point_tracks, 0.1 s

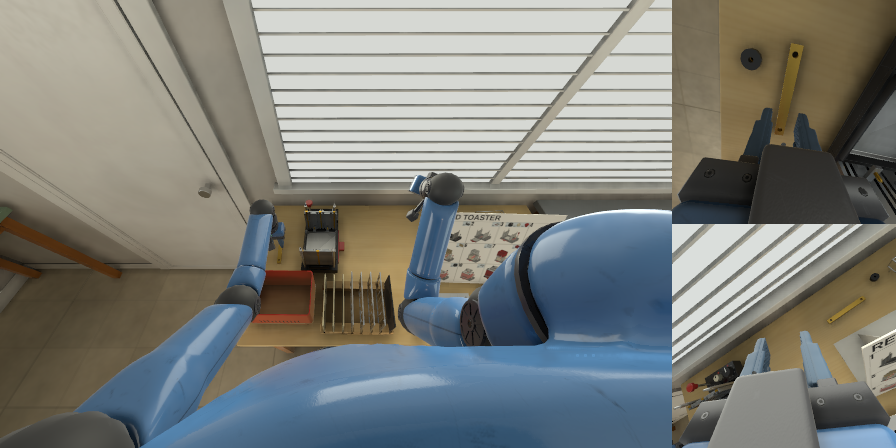R 274 -113 733, 11 -15 98, 92 40 -4, 40. L -243 82 924, 0 56 83, 100 -4 3, 30. Base. Camera 874, 0 -56 -83
0: (429.8, 188.4, 0.616)
1: (410.2, 184.8, 0.735)
2: (427.3, 192.1, 0.732)
10: (269.0, 226.8, 0.824)
11: (282.1, 242.5, 0.924)
12: (269.9, 243.0, 0.923)
base: (0.000, 0.000, 0.000)

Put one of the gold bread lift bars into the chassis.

0: (429.7, 188.4, 0.615)
1: (410.1, 184.9, 0.735)
2: (427.2, 192.1, 0.732)
10: (269.4, 227.5, 0.828)
11: (282.4, 243.1, 0.928)
12: (270.3, 243.6, 0.927)
